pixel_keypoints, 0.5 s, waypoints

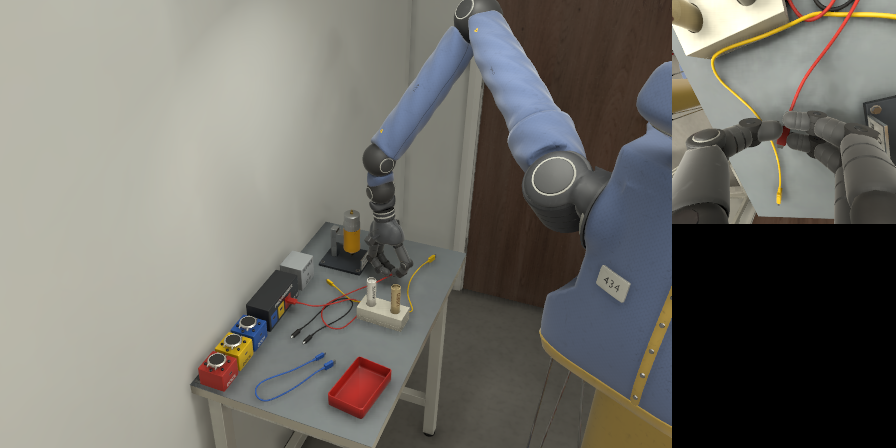R 162 144 1986, 15 90 41, -68 -20 70, 2, tips 0 -13 159, 15 8 157, -15 14 162. Base. Camera 1243, -2 -84 -54

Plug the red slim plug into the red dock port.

R546514501558572495554571493t500505497i500500500m500492496 B500500500
